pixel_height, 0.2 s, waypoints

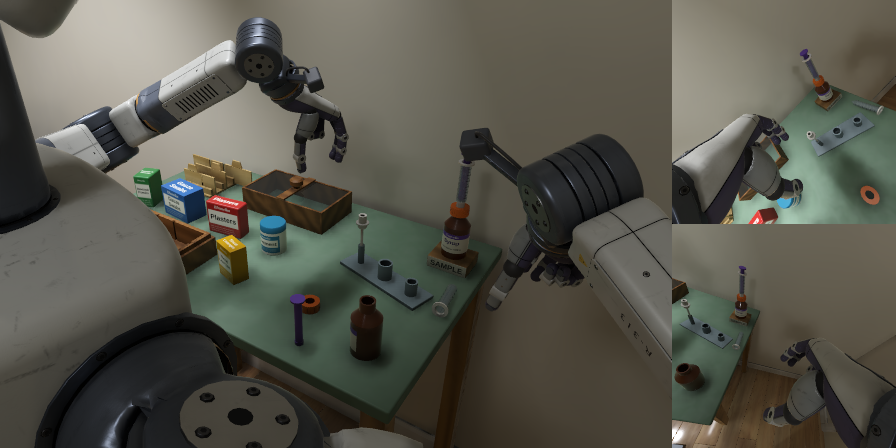R 215 364 496, -21 96 20, 70 1 71, 75, tips 15 1 124, 24 91 126, 6 91 125, -10 40 67, -21 39 59. L -25 358 846, 0 100 -1, -73 -1 -68, 63, tips 15 -7 124, 24 -84 126, 6 -87 125, -10 -40 66, -22 -39 60. Base. Camera 608, 0 50 87, 100 -1 0

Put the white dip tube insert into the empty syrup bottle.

R476295202517499517482t500512501i500494500m500496500r500500498l500500499 L338174213501502499479t500488500i500511500m501512500r500500500l500500500
